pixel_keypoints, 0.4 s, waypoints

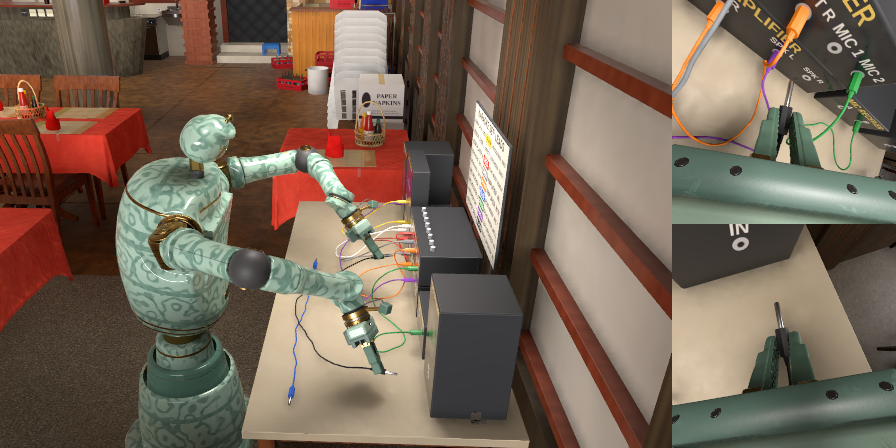R 104 355 1442, 38 92 -5, -26 5 -96, 14. L 129 94 1803, 57 81 13, 21 1 -98, 14. Base. Camera 1013, 0 -90 -43

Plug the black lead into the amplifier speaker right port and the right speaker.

R536646505559708503559711512 L537533502557583493557582486 B500500500
